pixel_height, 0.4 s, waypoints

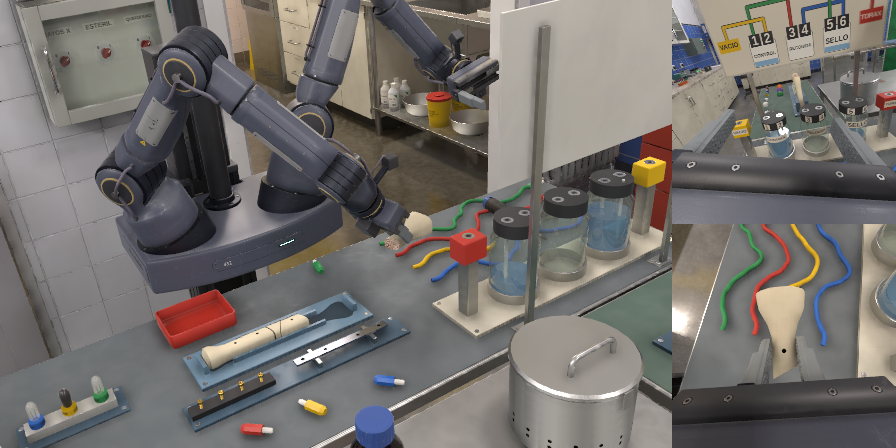R 67 639 1143, 45 78 44, 69 0 -72, 28. L 314 442 1377, 47 8 -88, -86 27 -44, 110. Base. Camera 741, -4 47 88, 100 9 0

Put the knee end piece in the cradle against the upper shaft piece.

R341253121500519500472 L501090299500500500500 B500500500
